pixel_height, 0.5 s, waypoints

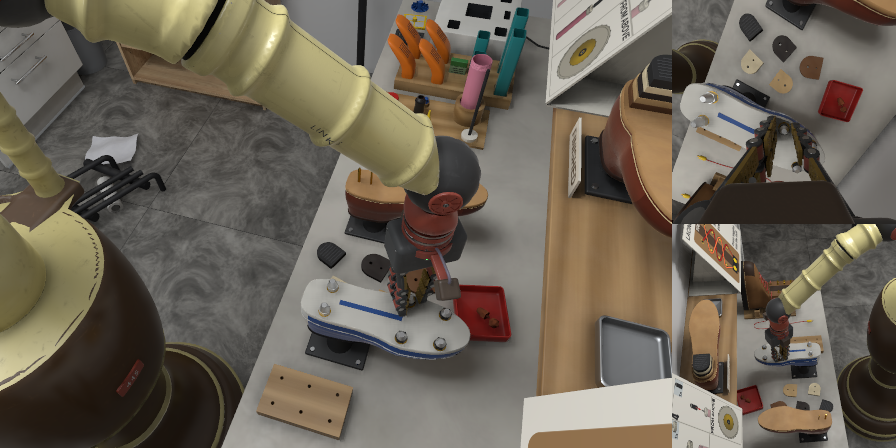R 110 666 345, 1 100 0, 97 -1 25, 24. Camera 854, -1 81 59, 100 1 0

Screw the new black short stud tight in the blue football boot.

R410294189499463500487
